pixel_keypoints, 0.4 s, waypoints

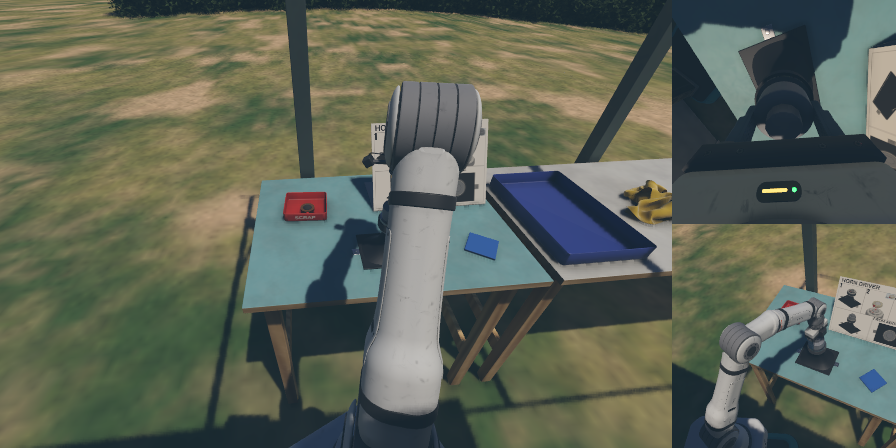R 167 -38 840, 1 77 64, 13 -64 76, 73. Camera 668, 0 -76 -65

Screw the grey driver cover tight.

R564422500548487520569470481
